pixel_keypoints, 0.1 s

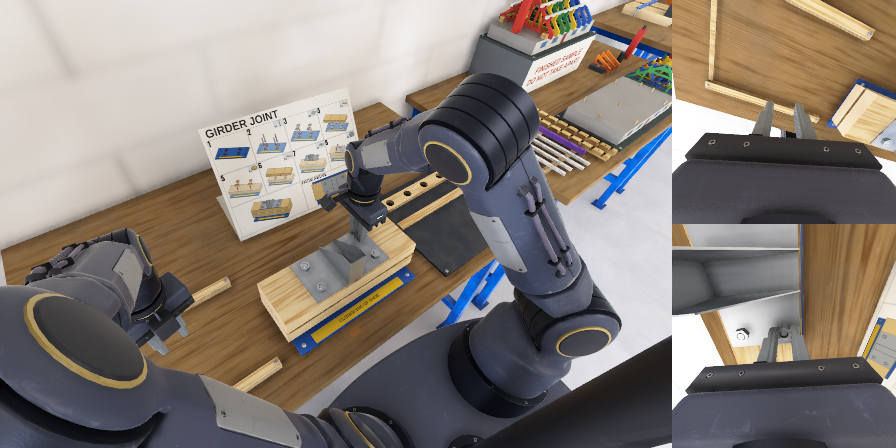R 52 20 838, -3 65 76, -59 -62 51, 18. L -277 192 600, -3 65 76, 62 -58 52, 29. Base. Camera 760, 3 -65 -76

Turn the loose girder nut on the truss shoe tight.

R526457500521517504520507496 L309617500 B500500500
